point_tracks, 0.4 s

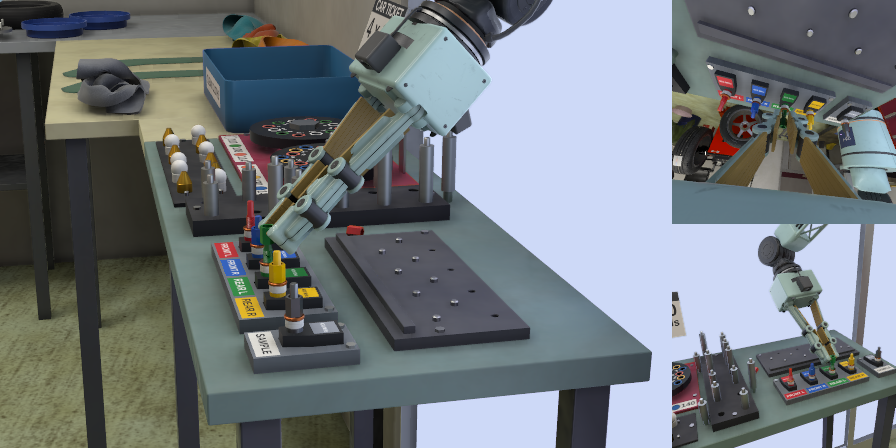R -48 0 1129, -65 76 -5, 38 27 -89, 14. Camera 1208, 0 -96 -29
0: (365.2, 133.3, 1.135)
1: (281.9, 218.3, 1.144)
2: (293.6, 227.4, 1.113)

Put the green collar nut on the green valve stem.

0: (365.8, 142.6, 1.137)
1: (283.1, 227.7, 1.145)
2: (293.5, 236.2, 1.118)
